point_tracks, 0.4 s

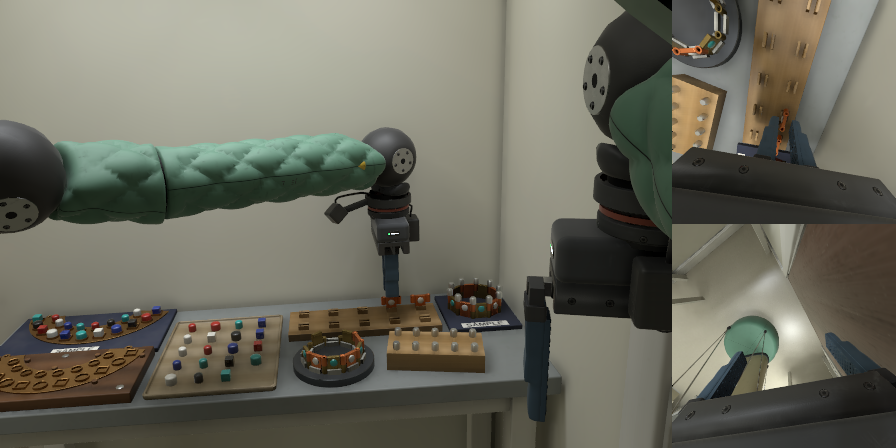R 194 118 384, 5 95 30, 96 3 -26, 110. L 88 99 949, 6 95 30, -4 -30 95, 16. Base. Camera 1256, -6 -95 -30
0: (654.3, 229.9, 0.349)
1: (529.2, 396.3, 0.401)
2: (750.5, 417.8, 0.367)
10: (387.5, 212.8, 0.913)
11: (388.6, 280.5, 0.966)
12: (391.5, 289.5, 0.932)
base: (0.000, 0.000, 0.000)

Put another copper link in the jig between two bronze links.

0: (654.3, 230.0, 0.349)
1: (529.3, 396.4, 0.401)
2: (750.6, 417.8, 0.367)
10: (387.3, 223.2, 0.918)
11: (388.2, 290.1, 0.971)
12: (391.3, 299.4, 0.936)
